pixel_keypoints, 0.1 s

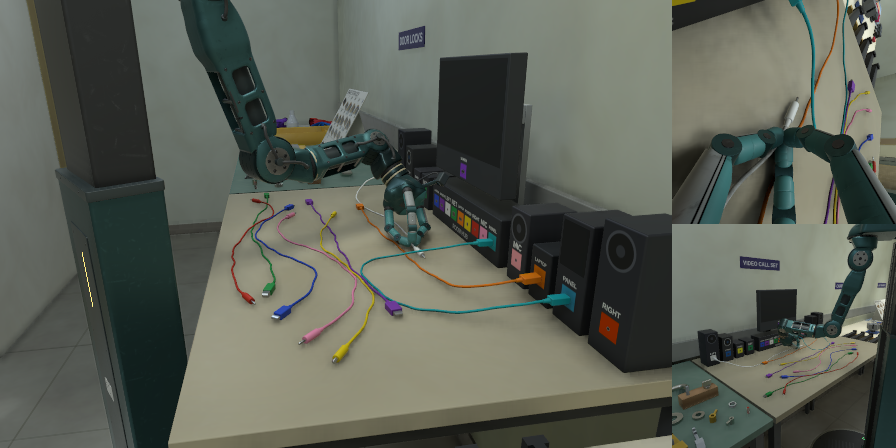R 155 31 1008, 6 81 -59, -86 -26 -44, 0, tips 0 -8 151, 6 4 150, -8 4 151. Base. Camera 1210, -3 -95 -30

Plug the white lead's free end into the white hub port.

R563450521575517522567513522t500502499i499499499m503498498 B500500500
